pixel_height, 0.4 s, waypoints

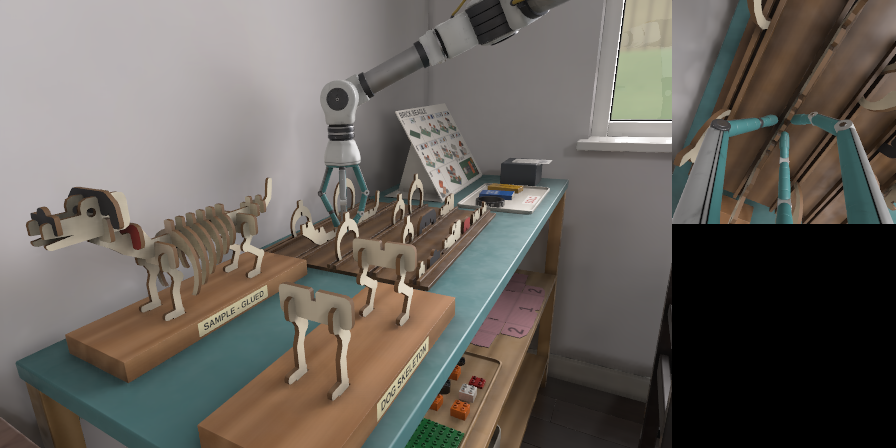R 6 315 1014, 0 100 0, 85 0 -53, 22, tips 0 -18 200, 16 9 199, -14 9 199. Base. Camera 342, -1 29 96, 100 5 0

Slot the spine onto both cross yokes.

R344226024500500500478t500514499i489494501m510492501 B500500500
